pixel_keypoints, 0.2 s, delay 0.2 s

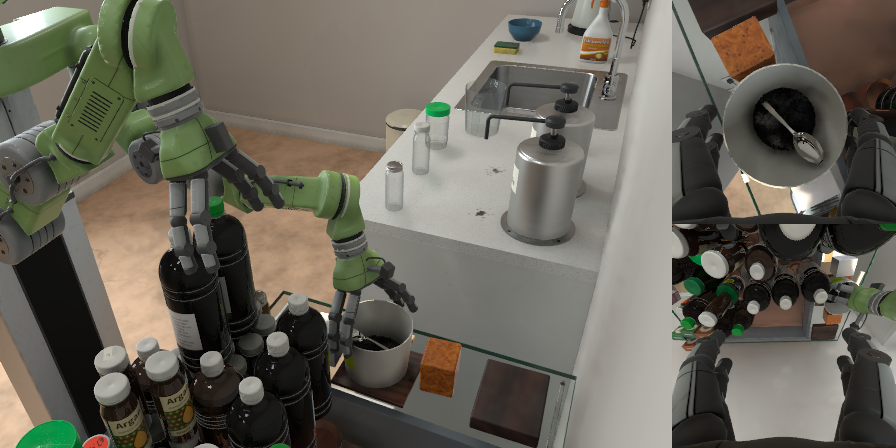R -126 7 730, 35 85 39, 44 -51 74, 126, tips 18 -74 147, 18 74 147, -18 74 147, -18 -74 147. L 70 185 1040, 28 92 28, -75 39 -53, 126, tips 18 81 143, 18 -81 142, -18 -81 143, -18 81 143. Camera 830, -4 -83 -55

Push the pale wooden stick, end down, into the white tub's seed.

R357377500 L514524484502647486563588484t500495503i500503502m500505503r500493504
